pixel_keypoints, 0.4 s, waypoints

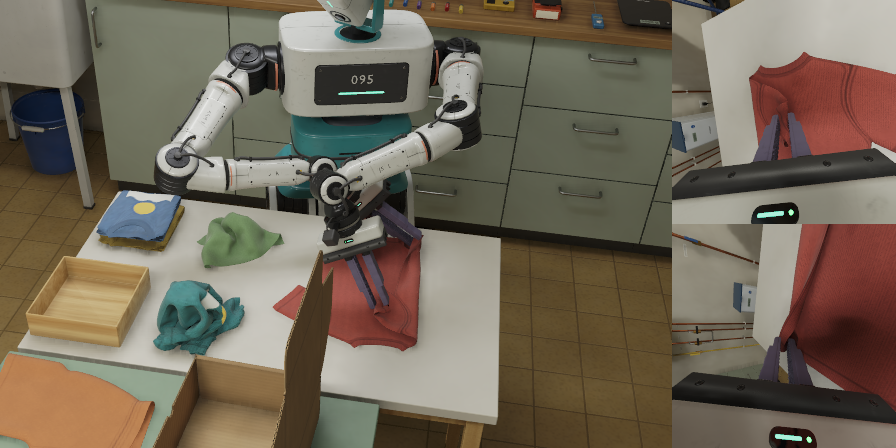R 168 28 1932, 78 54 31, -62 60 50, 13. L 84 150 1752, 38 85 37, -92 29 26, 16. Base. Camera 1184, 3 -81 -59

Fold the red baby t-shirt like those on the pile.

R536466496582508498569522500 L520534496525613499548606499 B500500500
